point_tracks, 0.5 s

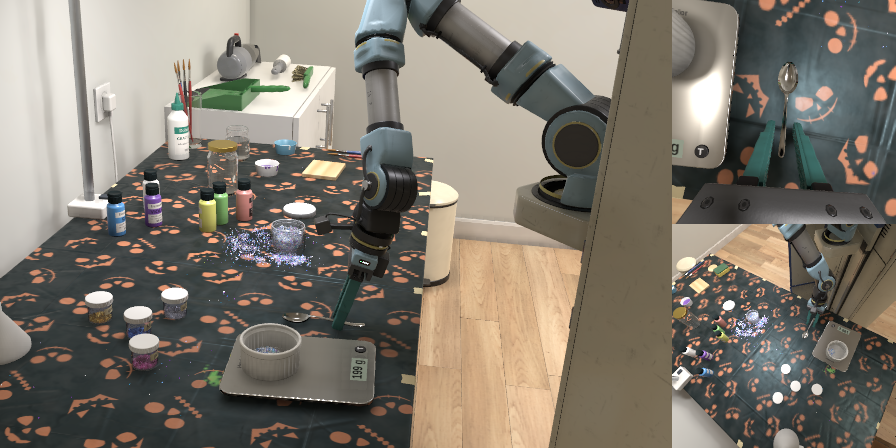R 5 156 1324, -32 87 37, 4 -38 93, 26. Camera 663, 5 -92 -38
0: (362.3, 254.8, 1.280)
1: (337.8, 322.8, 1.303)
2: (338.7, 309.5, 1.345)

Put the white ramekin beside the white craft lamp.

0: (360.1, 223.2, 1.244)
1: (333.3, 294.2, 1.263)
2: (333.6, 279.7, 1.311)
